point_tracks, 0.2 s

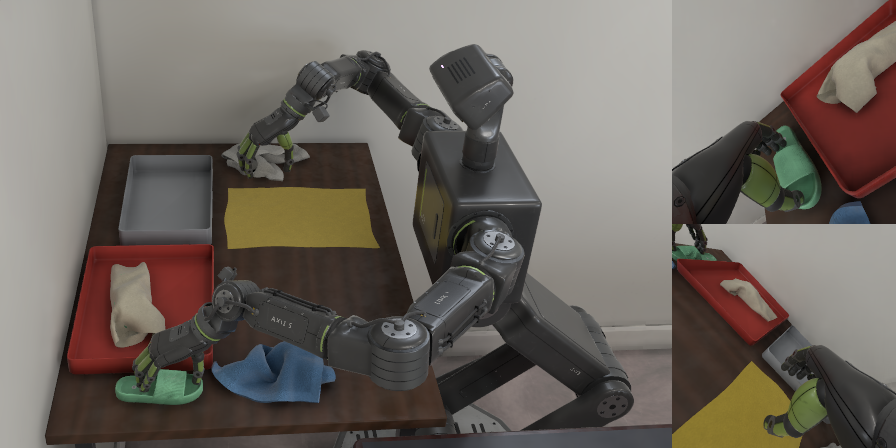R -149 -120 1891, -6 82 57, -94 14 -30, 70, tips 15 5 124, 21 89 125, 4 89 125, -13 90 121, -27 91 108. L -289 270 1523, -12 82 56, 99 6 12, 69, tips 15 -5 125, 21 -89 125, 4 -90 125, -13 -90 122, -27 -92 108. Base. Camera 1935, 6 -83 -56
0: (268.1, 119.5, 1.823)
1: (286.8, 165.7, 1.905)
2: (247.3, 170.6, 1.878)
3: (0.015, 0.005, 0.124)
4: (0.021, 0.089, 0.125)
5: (0.004, 0.089, 0.125)
6: (-0.013, 0.090, 0.121)
7: (-0.027, 0.091, 0.108)
10: (172.1, 324.7, 1.456)
11: (196.8, 377.0, 1.529)
12: (145.7, 374.8, 1.518)
13: (0.015, -0.005, 0.125)
14: (0.021, -0.089, 0.125)
15: (0.004, -0.090, 0.125)
16: (-0.013, -0.090, 0.122)
17: (-0.027, -0.092, 0.108)
base: (0.000, 0.000, 0.000)

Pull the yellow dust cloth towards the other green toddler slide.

0: (268.0, 119.5, 1.823)
1: (286.8, 165.7, 1.905)
2: (247.3, 170.6, 1.878)
6: (-0.013, 0.089, 0.121)
7: (-0.027, 0.091, 0.109)
10: (172.6, 326.1, 1.458)
11: (196.4, 378.2, 1.530)
12: (147.0, 376.1, 1.520)
13: (0.015, -0.007, 0.125)
14: (0.021, -0.090, 0.126)
15: (0.004, -0.089, 0.125)
